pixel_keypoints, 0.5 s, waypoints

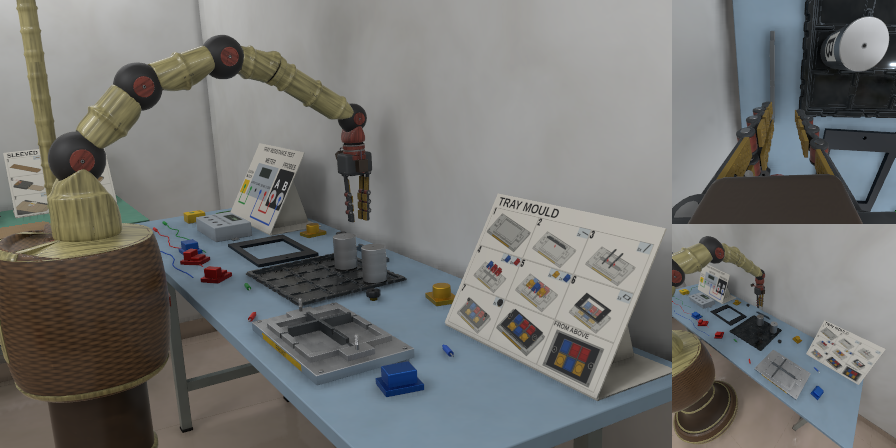R 62 -30 2089, 6 97 23, -84 17 -51, 30. Base. Camera 1376, -7 -97 -23

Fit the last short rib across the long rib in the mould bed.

R524439513534495512519500514 B500500500
